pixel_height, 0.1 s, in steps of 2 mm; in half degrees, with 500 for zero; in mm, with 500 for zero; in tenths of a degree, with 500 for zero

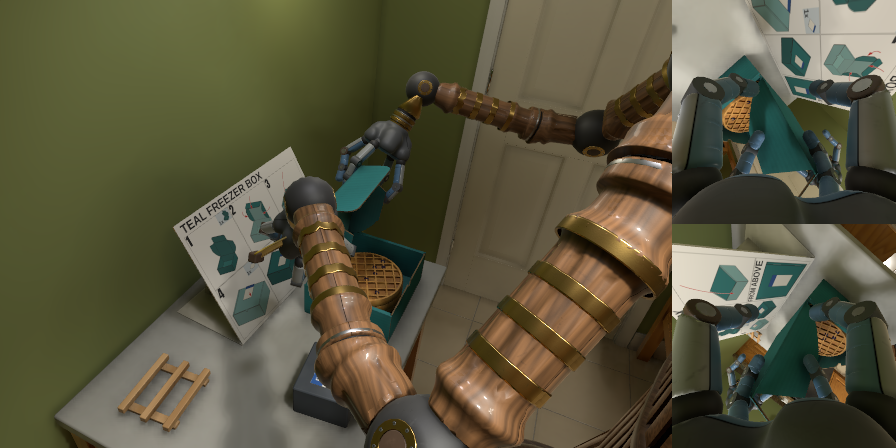R 82 638 1038, -50 79 -34, 72 16 -68, 100, tips 0 -60 179, 60 0 179, 0 60 178, -60 0 179. L -33 638 800, -3 79 61, -98 -16 15, 100, tips 0 60 179, 59 0 179, 1 -60 178, -59 0 179. Base. Camera 1671, 2 59 81, 100 -4 0

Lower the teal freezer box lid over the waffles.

R363197507500493501502t500499500i500500500m498502500r500500500 L316254506501507501502i500500500m497498501r499500500 B500500500
